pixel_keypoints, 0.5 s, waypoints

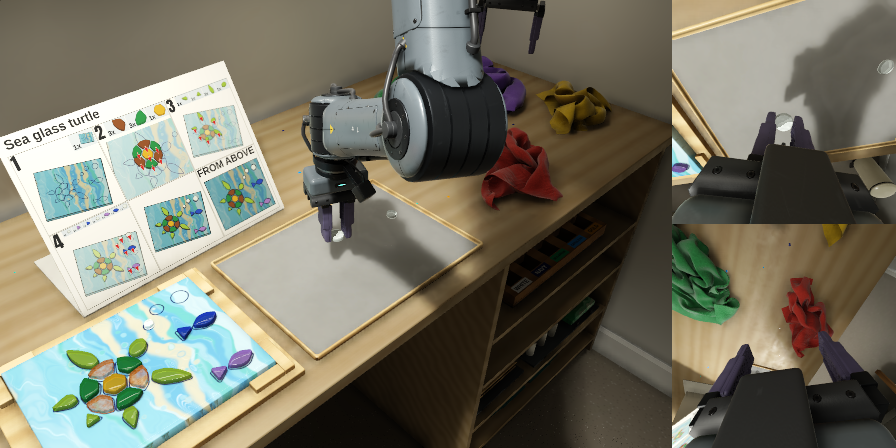R 339 -363 1221, 1 79 61, 95 18 -24, 94. L 0 10 1030, 1 79 61, 95 -20 24, 24. Base. Camera 708, -1 -80 -61

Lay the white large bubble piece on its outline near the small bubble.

R677141500 L375463435395551440376560438 B500500500
